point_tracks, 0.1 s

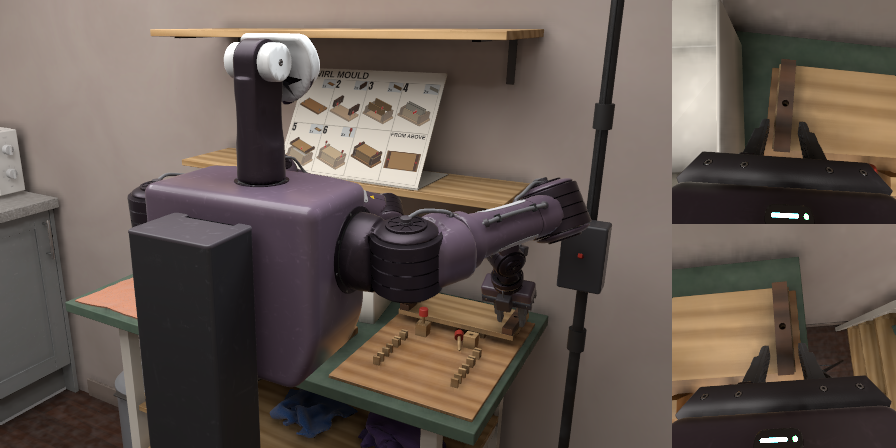R 410 220 1495, 24 72 65, 86 15 -49, 40. L 187 180 1622, 25 72 65, 86 15 -49, 41. Base. Camera 1588, 0 -95 -30
0: (506.9, 283.3, 1.417)
1: (497.6, 314.5, 1.510)
2: (523.3, 320.2, 1.480)
10: (400.3, 262.1, 1.544)
11: (419.9, 296.6, 1.607)
12: (397.9, 291.7, 1.637)
base: (0.000, 0.000, 0.000)

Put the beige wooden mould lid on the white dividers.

0: (507.0, 285.2, 1.421)
1: (497.8, 316.2, 1.513)
2: (523.4, 321.9, 1.484)
10: (400.7, 263.8, 1.547)
11: (420.3, 298.1, 1.611)
12: (398.3, 293.3, 1.640)
base: (0.000, 0.000, -0.001)
